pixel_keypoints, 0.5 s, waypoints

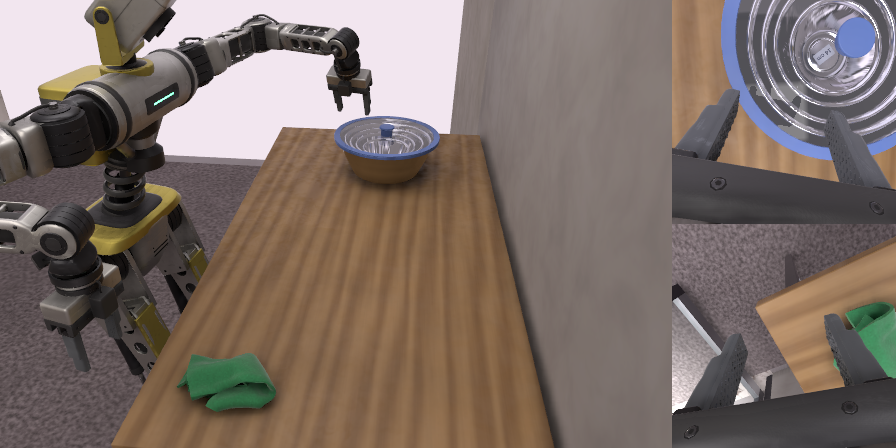R -363 187 869, 0 85 52, 33 -49 81, 64. L 49 -322 1575, 14 61 78, 93 20 -32, 70. Base. Camera 767, 0 -85 -52

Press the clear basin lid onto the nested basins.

done
